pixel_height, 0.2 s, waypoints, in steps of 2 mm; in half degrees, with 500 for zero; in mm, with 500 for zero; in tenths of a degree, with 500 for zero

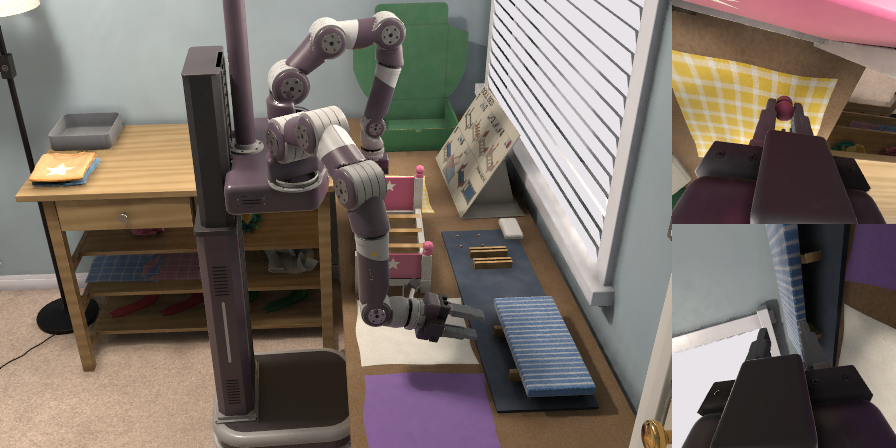R 280 1016 1306, 97 25 4, -25 97 0, 43. L 88 1068 2025, 0 100 0, -100 0 1, 24. Base. Camera 1876, -1 50 86, 100 2 0

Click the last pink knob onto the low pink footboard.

R473323430 L371181422500499500490
